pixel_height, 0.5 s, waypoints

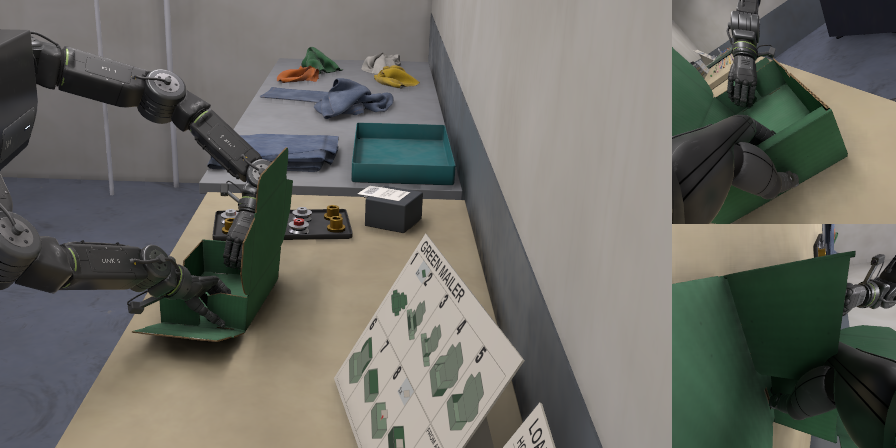R -209 770 1492, 64 76 -11, 18 0 98, 0, tips 12 32 105, 17 43 105, 3 43 103, -10 42 101, -24 41 91. L -217 758 1740, -21 98 -2, 13 5 99, 4, tips 11 -30 105, 18 -47 102, 4 -47 100, -10 -48 100, -23 -48 94. Base. Camera 787, 1 36 93, 100 -2 0

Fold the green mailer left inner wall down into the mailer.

R221321015500500499500t501519492i499493497m501496498r501497498l501498499 L229271011500498501496t505473488i499508497m500509496r501507498l505511496 B500500500
